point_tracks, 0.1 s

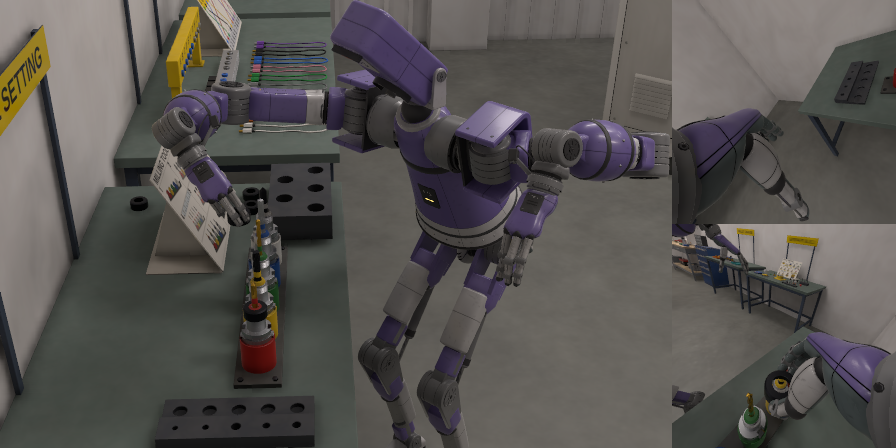R -211 -24 1902, 39 70 60, 39 47 -79, 43, tips 15 17 124, 24 75 125, 6 75 125, -10 42 56. L 334 70 1650, 1 87 50, 55 -42 72, 96, tips 15 12 123, 21 -106 124, 4 -106 125, -13 -107 122. Base. Camera 1217, -1 -86 -50
0: (209.6, 170.7, 1.830)
1: (231.8, 205.3, 1.927)
2: (240.7, 218.7, 1.877)
3: (0.015, 0.017, 0.124)
4: (0.024, 0.075, 0.125)
5: (0.006, 0.075, 0.125)
6: (-0.010, 0.042, 0.056)
10: (521.4, 203.8, 1.590)
11: (527.7, 246.7, 1.692)
12: (502.3, 275.1, 1.608)
13: (0.015, 0.012, 0.123)
14: (0.021, -0.106, 0.124)
15: (0.004, -0.106, 0.125)
16: (-0.013, -0.107, 0.122)
base: (0.000, 0.000, 0.000)

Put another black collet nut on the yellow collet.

0: (216.9, 171.7, 1.794)
1: (243.4, 210.6, 1.878)
2: (246.1, 221.7, 1.837)
3: (0.017, 0.038, 0.120)
4: (0.023, 0.063, 0.123)
5: (0.006, 0.064, 0.122)
10: (521.5, 204.0, 1.590)
11: (527.8, 246.9, 1.692)
12: (502.4, 275.3, 1.609)
